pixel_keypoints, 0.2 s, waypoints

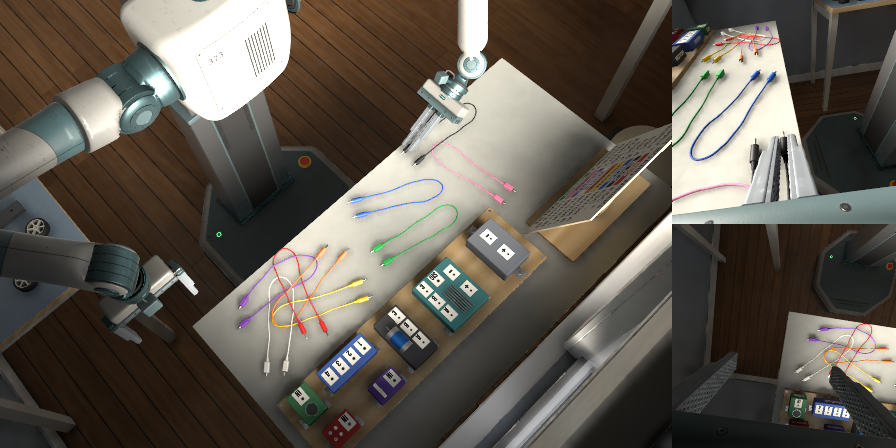R -335 171 1298, 7 38 92, 73 -65 21, 128. L 196 -210 1772, -57 74 36, -67 -67 33, 11. Base. Camera 1589, -7 -38 -92

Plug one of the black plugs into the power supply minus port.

R307603500298669500357592500 L601311468570364470575371472 B500500500
